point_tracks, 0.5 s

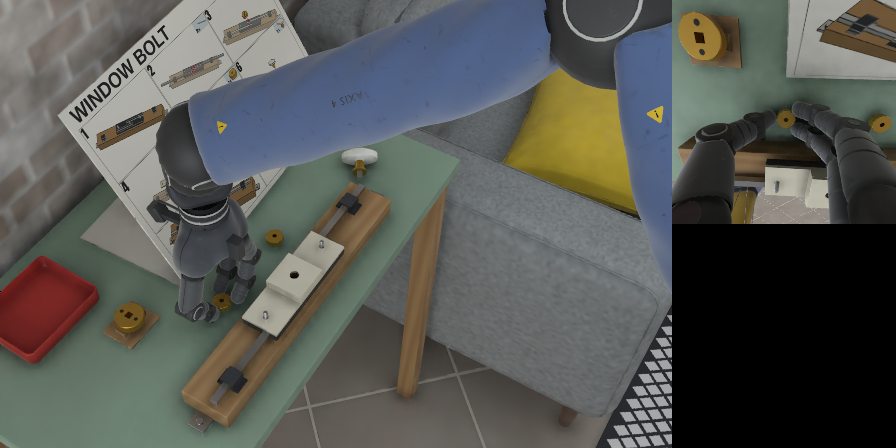R -157 100 1174, -1 64 77, 52 -66 55, 19, tips 0 -22 176, 15 20 177, -15 21 178. Base. Camera 992, 0 -64 -77
0: (209.1, 241.7, 1.081)
1: (209.8, 307.6, 1.163)
2: (227.1, 287.1, 1.184)
3: (0.000, -0.022, 0.176)
4: (0.015, 0.020, 0.177)
5: (-0.015, 0.021, 0.178)
base: (0.000, 0.000, 0.000)

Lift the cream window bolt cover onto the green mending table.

0: (209.2, 241.8, 1.081)
1: (207.4, 310.7, 1.159)
2: (229.5, 284.4, 1.187)
3: (0.000, -0.027, 0.176)
4: (0.015, 0.026, 0.178)
5: (-0.015, 0.026, 0.178)
